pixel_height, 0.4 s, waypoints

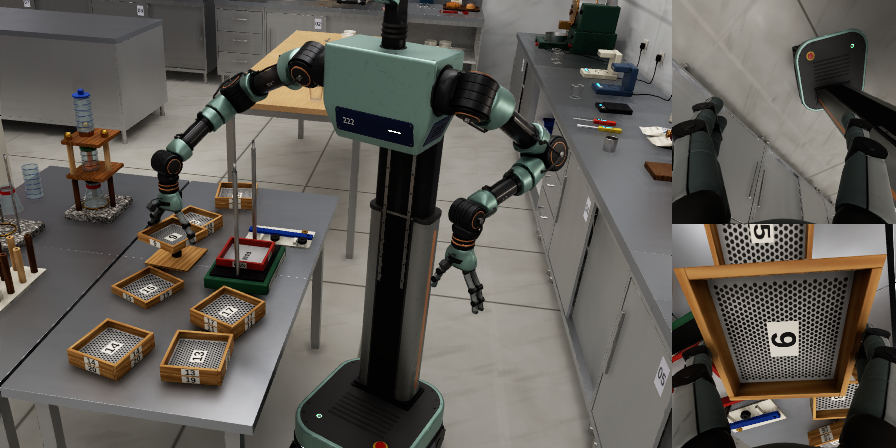R -465 955 1768, 0 100 0, -85 0 53, 126, tips 0 -83 140, 12 82 141, -12 82 142. L 358 922 1433, 0 100 0, -66 0 75, 126, tips 0 75 145, 12 -74 147, -12 -74 147. Base. Camera 1085, 2 45 89, 100 -4 0

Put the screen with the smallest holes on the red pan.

R172232132500500500500t500531510i500477508m500473509 L455293163500500500500 B437546373
